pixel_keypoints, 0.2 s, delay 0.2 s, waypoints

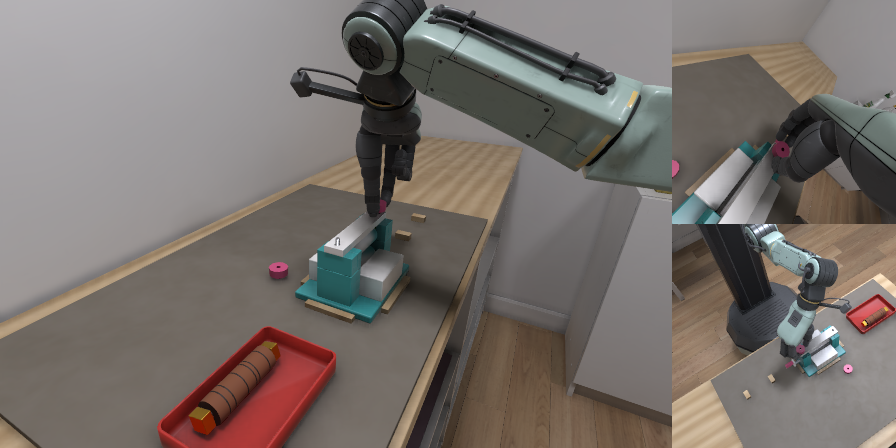R 63 -38 597, -2 92 40, 30 -38 88, 27, tips 19 33 148, 30 79 149, 8 79 149, -13 51 67. Camera 334, 2 -91 -41

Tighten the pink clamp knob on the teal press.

R544345499547471497533454502t500497500i500502500m500502500r500498506
